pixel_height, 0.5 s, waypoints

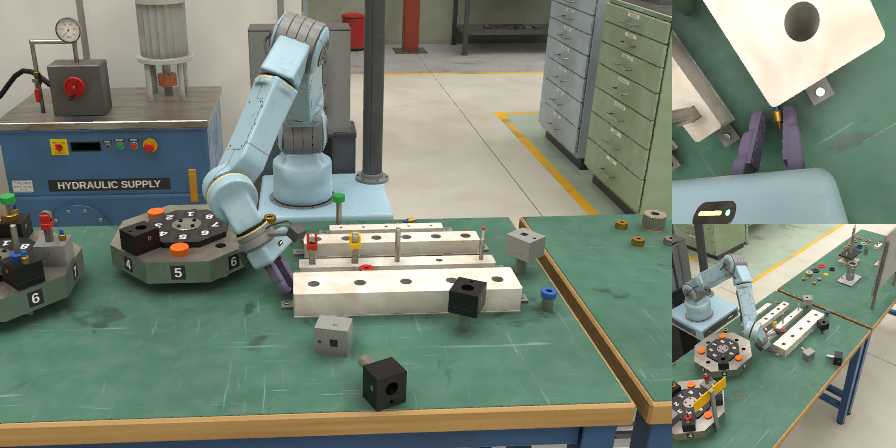R -94 638 1181, 48 86 -17, -31 -1 -95, 21. Base. Camera 655, 0 40 92, 100 0 0

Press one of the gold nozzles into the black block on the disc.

R284285017500500500479 B500500500
